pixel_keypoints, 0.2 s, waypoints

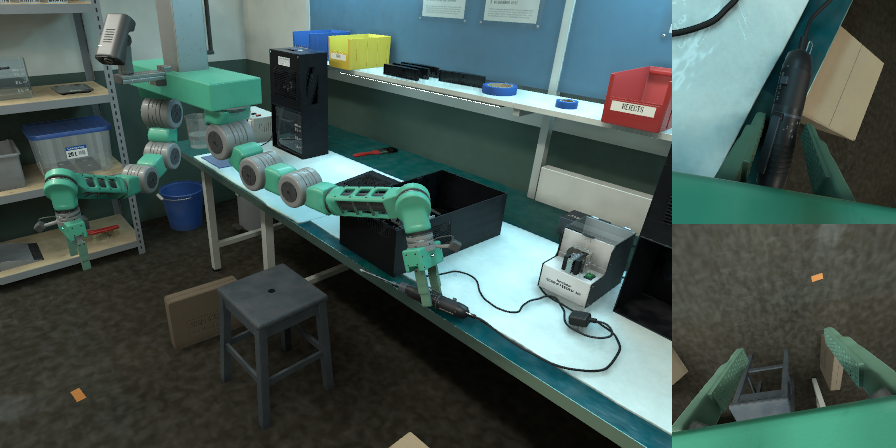R -789 106 1497, -1 90 44, -69 -32 65, 104. L 233 188 1169, 21 98 4, -61 16 -77, 47. Base. Camera 1454, 1 -90 -44

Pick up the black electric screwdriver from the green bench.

R236498500 L585543500588623499601609504 B500500500
